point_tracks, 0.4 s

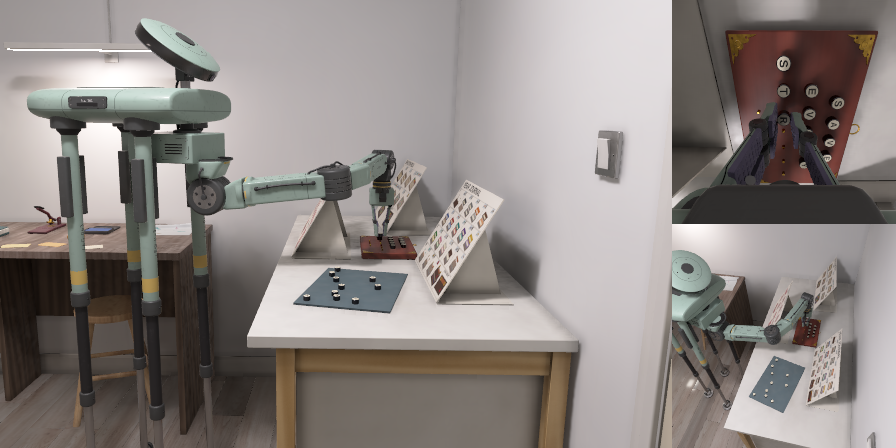R 156 22 2024, -1 98 19, 100 2 -2, 16. Base. Camera 462, 1 -98 -19
0: (380.5, 195.3, 2.002)
1: (374.4, 229.3, 2.025)
2: (384.8, 229.5, 2.024)
base: (0.000, 0.000, 0.000)

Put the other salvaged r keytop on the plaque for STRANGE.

0: (380.4, 198.9, 2.003)
1: (375.4, 232.9, 2.025)
2: (383.6, 233.0, 2.025)
